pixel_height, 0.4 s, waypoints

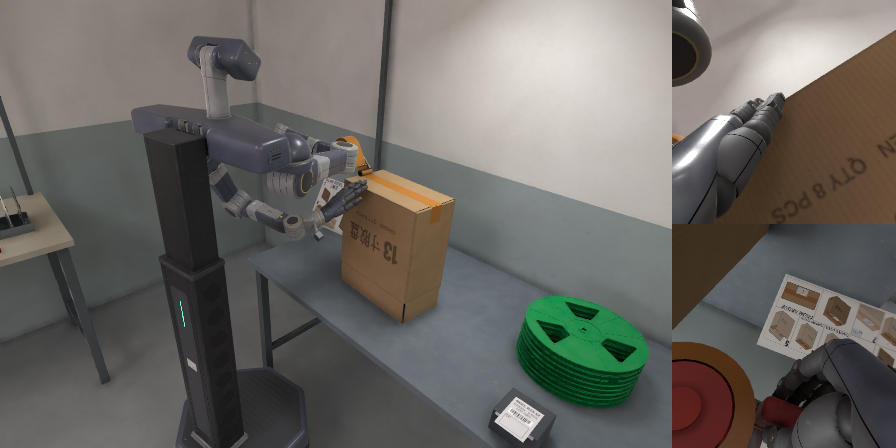R 8 527 1599, 90 -7 43, 4 100 7, 17, tips 15 28 125, 21 59 125, 4 62 125, -13 63 121, -27 63 109. L 95 643 1322, 84 39 39, -35 92 -16, 30, tips 55 -104 74, 27 -144 97, 5 -153 102, -17 -144 97, -40 -123 85. Base. Camera 996, 1 46 89, 100 -2 0

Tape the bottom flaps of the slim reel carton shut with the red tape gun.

R333161436486500488484t511533487i499493498m500495498r500494498l501494499 L358211353500500500499t499499500i500500500m500501500r500500500l499500500 B500500500
